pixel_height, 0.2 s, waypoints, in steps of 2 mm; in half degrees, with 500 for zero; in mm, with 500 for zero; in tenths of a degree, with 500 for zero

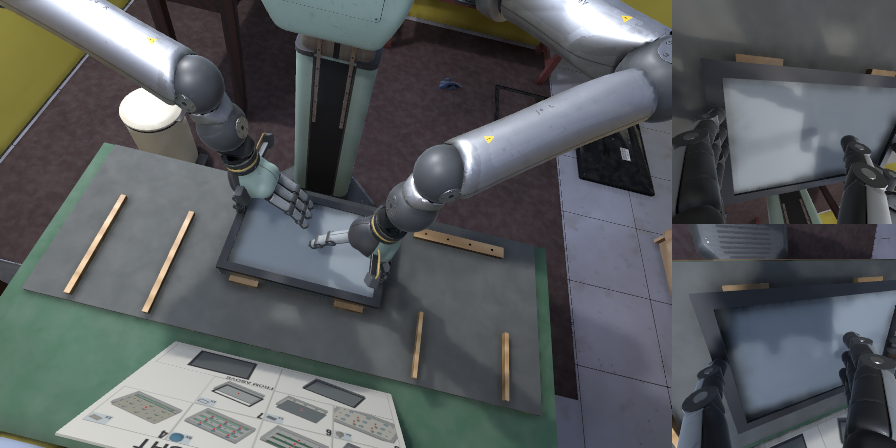R -58 678 386, 29 95 -7, 93 -30 -20, 126, tips 0 -76 144, 23 74 147, 0 75 147, -23 73 146. L 103 686 295, -25 97 6, -94 -26 20, 126, tips 0 76 144, 23 -73 147, 0 -74 147, -23 -73 147. Base. Camera 1608, 9 88 47, 99 -11 0

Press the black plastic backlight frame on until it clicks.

R271210464500500495500t500503502i500500499m500500500r500501501 L350256460501500503500t500500501i500499500m500500500r500499499 B500500500
